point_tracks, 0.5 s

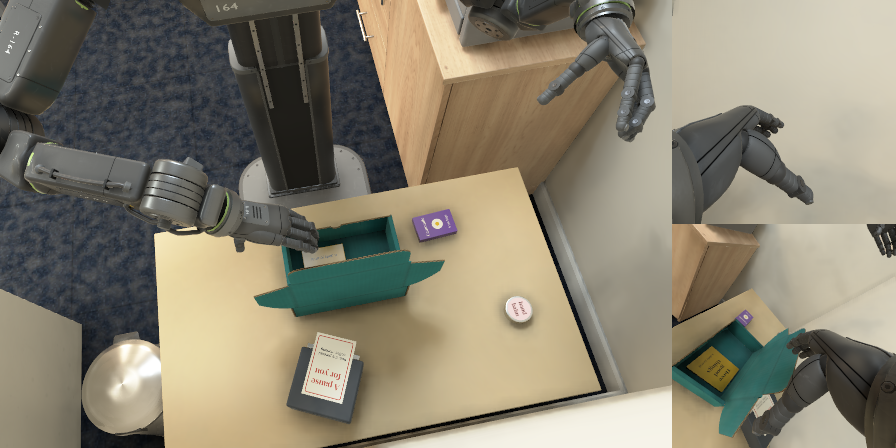R -92 28 791, 8 53 85, 98 -18 2, 81, tips 13 -16 100, 18 95 101, 4 95 102, -10 95 99, -24 93 82. L 283 -130 589, -55 83 9, -59 -46 66, 81, tips 13 10 103, 18 -89 104, 3 -89 105, -11 -90 102, -24 -88 86. Base. Camera 1051, -3 -39 -92
0: (259.5, 196.4, 0.690)
1: (243.0, 246.9, 0.790)
2: (307.6, 235.1, 0.792)
3: (0.013, -0.016, 0.100)
4: (0.018, 0.095, 0.101)
5: (0.004, 0.095, 0.102)
6: (-0.010, 0.095, 0.099)
7: (-0.024, 0.093, 0.082)
10: (645.9, 18.6, 0.578)
11: (544.6, 96.1, 0.622)
12: (624.9, 124.2, 0.555)
13: (0.013, 0.010, 0.103)
14: (0.018, -0.089, 0.104)
15: (0.003, -0.089, 0.105)
16: (-0.011, -0.090, 0.102)
17: (-0.024, -0.088, 0.086)
base: (0.000, 0.000, 0.000)

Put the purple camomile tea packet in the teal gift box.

0: (253.0, 195.6, 0.689)
1: (238.0, 246.3, 0.790)
2: (302.5, 234.3, 0.791)
3: (0.013, -0.017, 0.099)
4: (0.018, 0.095, 0.102)
10: (638.6, 15.4, 0.575)
11: (537.5, 93.8, 0.619)
12: (617.3, 121.5, 0.553)
base: (0.001, 0.002, -0.001)
